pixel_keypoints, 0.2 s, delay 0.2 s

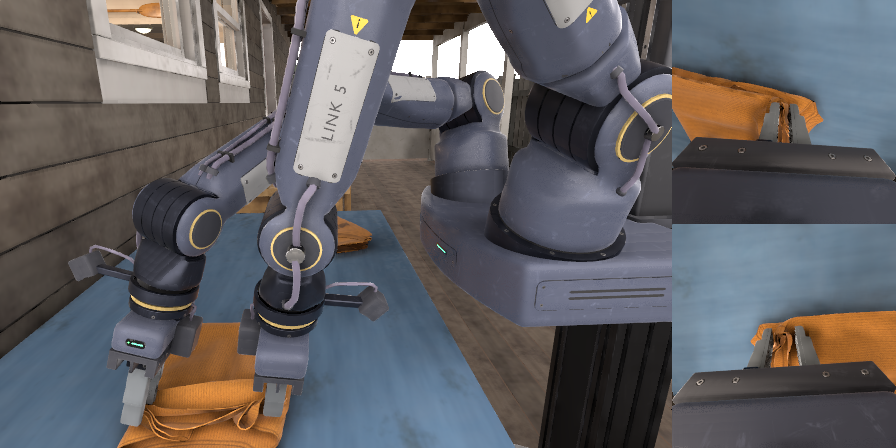R -223 203 470, -28 94 20, -3 -21 98, 28. L -70 199 473, -17 88 45, 4 47 -88, 12. Base. Camera 363, -2 -96 -28

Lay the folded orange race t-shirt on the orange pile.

R322626484293790485310750486 L450639483436788471439736499 B500500500
